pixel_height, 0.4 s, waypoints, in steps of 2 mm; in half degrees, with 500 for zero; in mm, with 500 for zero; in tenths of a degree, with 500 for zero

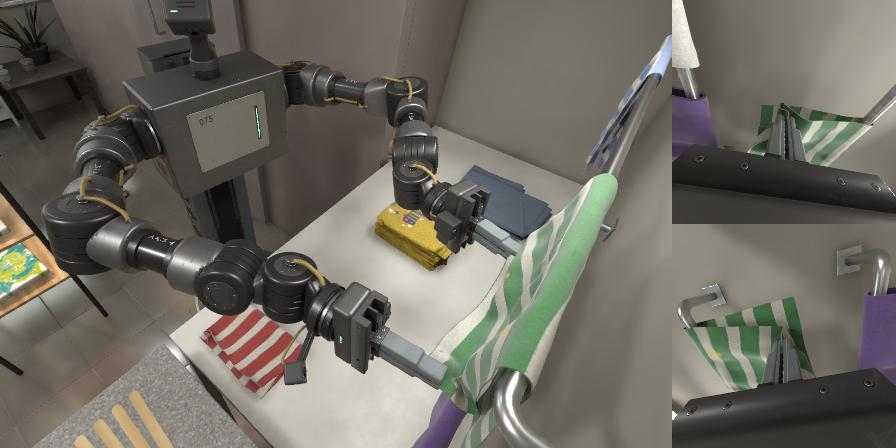R 123 390 155, 81 -8 -57, 7 100 -5, 2. L 275 391 333, 57 -8 -82, -5 -100 7, 2. Base. Camera 1649, 3 72 70, 100 -4 0

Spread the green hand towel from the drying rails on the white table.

R413328646518492527498 L498216647526501518498
